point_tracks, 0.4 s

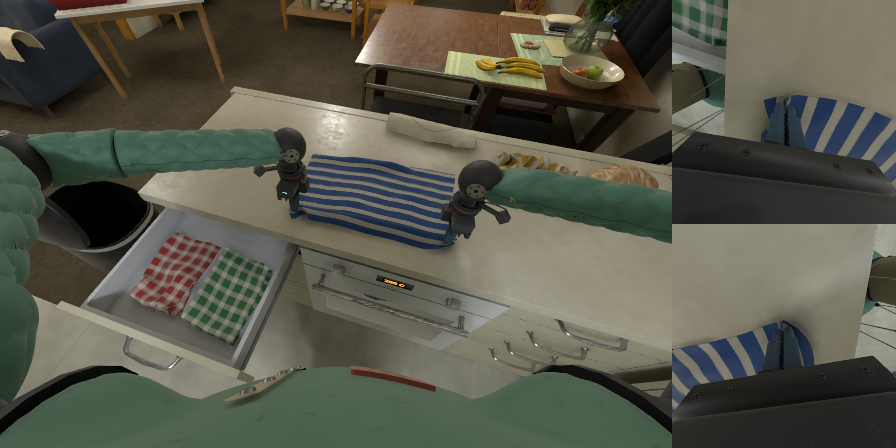R 311 39 760, -2 65 76, -25 73 -63, 3. L -123 -52 824, -3 65 76, 25 -73 64, 3. Base. Head 0 55. Camera 1580, 0 -57 -82
0: (463.6, 207.3, 0.669)
1: (447.1, 234.1, 0.767)
2: (447.2, 240.4, 0.753)
10: (290.5, 174.2, 0.733)
11: (295.4, 203.1, 0.831)
12: (292.9, 208.3, 0.817)
base: (0.000, 0.000, 0.000)
head: (-0.002, 0.959)

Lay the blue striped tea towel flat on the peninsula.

0: (463.5, 211.3, 0.662)
1: (447.1, 234.3, 0.766)
2: (446.9, 241.1, 0.754)
10: (288.5, 177.6, 0.727)
11: (294.9, 203.6, 0.830)
12: (292.7, 208.6, 0.819)
